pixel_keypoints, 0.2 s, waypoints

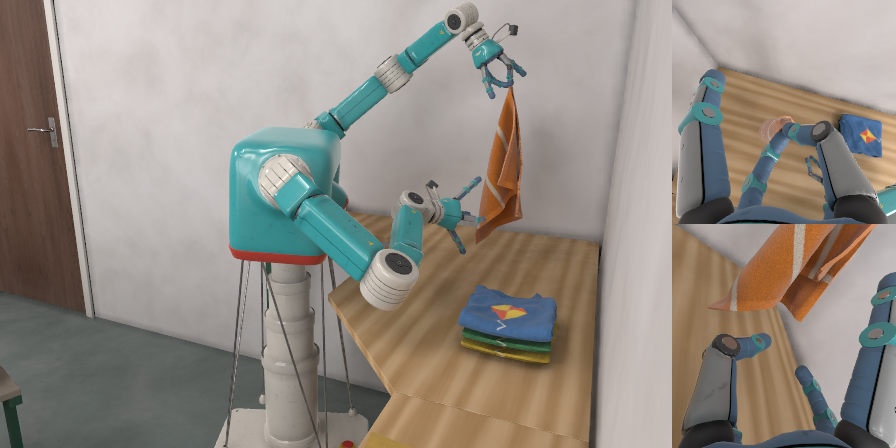R 359 -19 1436, 86 8 51, 48 22 -85, 39, tips 0 -26 123, 96 0 108, 0 26 123, -95 0 110. L 456 -372 1464, 58 81 2, 42 -27 -87, 0, tips 0 7 121, 76 0 122, 0 -2 119, -75 0 122. Base. Camera 564, 0 -96 -28

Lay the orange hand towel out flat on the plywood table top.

R613482491637484494653490500t500500500i500500499m500500500r498500499 L644235500t500479483i500500500m500526475r499500499 B500500500
